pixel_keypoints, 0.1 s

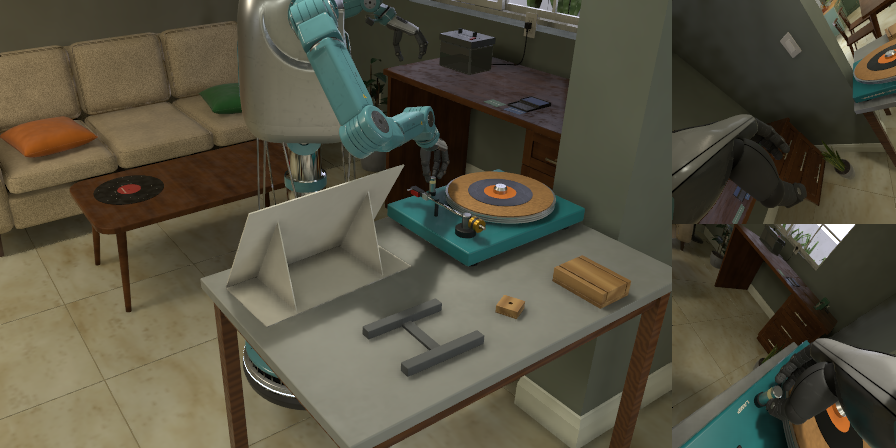R 271 -138 1909, 1 88 47, 67 -36 65, 24, tips 15 27 124, 21 66 126, 4 65 125. L 250 -562 2275, 18 88 43, -96 7 27, 48, tips 15 -15 124, 21 -79 125, 4 -78 125. Base. Camera 904, -1 -88 -47

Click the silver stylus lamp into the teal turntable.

R597371503591433504598427501t501501500i500500500m501500500 L568195500564251499582247501t500500500i500499500m500499500 B500500500
